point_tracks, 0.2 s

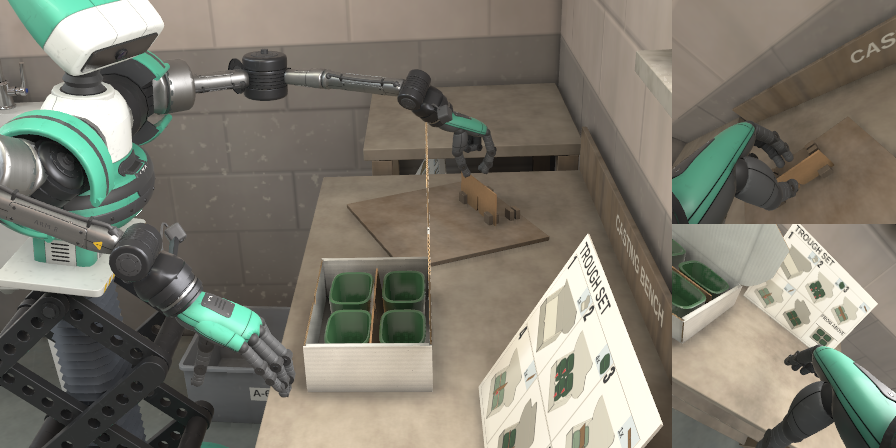R -123 200 1156, 6 90 43, 99 -2 -11, 96, tips 15 -12 123, 21 106 124, 4 106 125, -13 107 122, -28 104 102. L 288 -115 1843, 16 88 44, -94 27 -20, 22, tips 15 -29 125, 24 -66 125, 7 -65 126, -10 -40 66, -21 -39 60. Base. Camera 832, -6 -90 -43
0: (229.9, 297.0, 1.105)
1: (197.0, 376.9, 1.162)
2: (284.5, 376.7, 1.150)
3: (0.015, -0.012, 0.123)
4: (0.021, 0.106, 0.124)
5: (0.004, 0.106, 0.125)
6: (-0.013, 0.107, 0.122)
7: (-0.028, 0.104, 0.102)
10: (468.4, 113.5, 1.790)
11: (464.6, 170.2, 1.839)
12: (482.9, 165.1, 1.848)
13: (0.015, -0.029, 0.125)
14: (0.024, -0.066, 0.125)
15: (0.007, -0.065, 0.126)
16: (-0.010, -0.040, 0.066)
17: (-0.021, -0.039, 0.060)
base: (0.000, 0.000, 0.000)

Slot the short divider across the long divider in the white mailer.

0: (229.9, 297.4, 1.105)
1: (197.0, 377.2, 1.162)
2: (284.5, 377.0, 1.150)
10: (477.4, 112.3, 1.807)
11: (473.5, 168.4, 1.857)
12: (491.5, 163.0, 1.866)
15: (0.007, -0.066, 0.125)
16: (-0.010, -0.040, 0.065)
17: (-0.021, -0.039, 0.059)
